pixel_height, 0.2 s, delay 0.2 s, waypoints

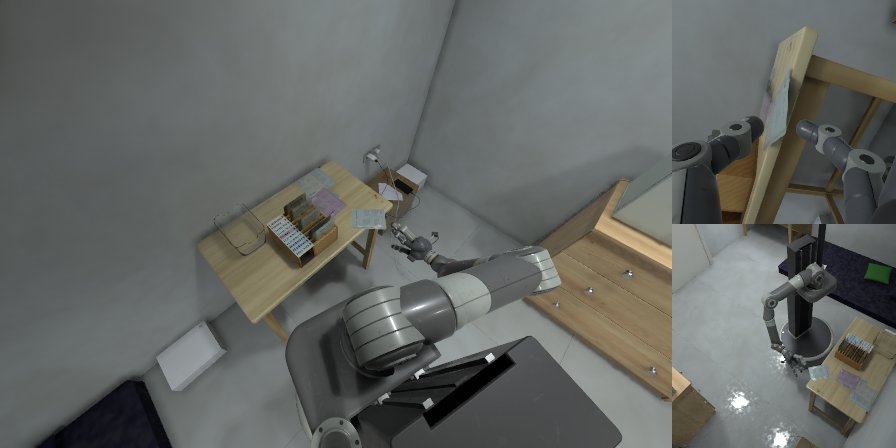R 266 923 615, -63 10 77, 25 97 8, 34, tips 0 -34 175, 30 122 159, 0 23 177, -30 120 161. Base. Head -28 55. Camera 932, 0 82 57, 100 0 0

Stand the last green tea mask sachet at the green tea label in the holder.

R391228001495507513496t500504500i500500500m500501500r500503497 B500500500 E504504
